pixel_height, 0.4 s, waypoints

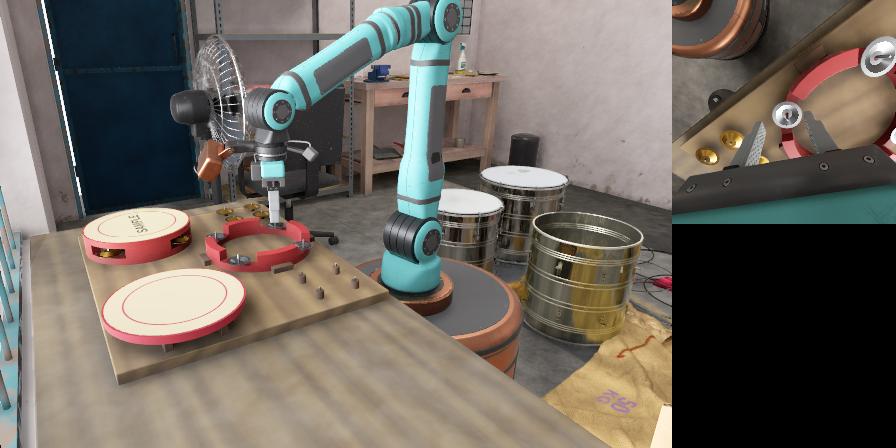R -138 358 1026, 0 100 0, 15 0 -99, 54. Camera 424, 0 35 94, 100 0 0

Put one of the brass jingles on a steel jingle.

R250189073500500499500
